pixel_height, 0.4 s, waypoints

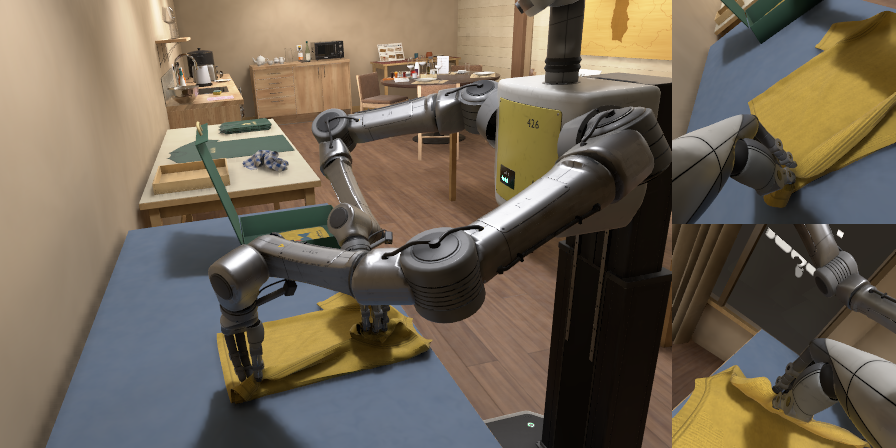R 49 577 917, 6 95 -29, 19 -30 -94, 0, tips 17 41 134, 26 54 136, 7 54 137, -11 51 132. L -191 605 818, 12 95 -27, 39 -30 -87, 0, tips 17 -43 135, 27 -55 136, 5 -54 135, -11 -51 132. Base. Camera 649, -2 36 93, 100 7 0

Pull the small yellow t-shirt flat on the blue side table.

R374325055489500498500t506544475i492474486m497483490r500501500 L255370038489502495500t506454472i490528485m500514492r500500500 B500500500
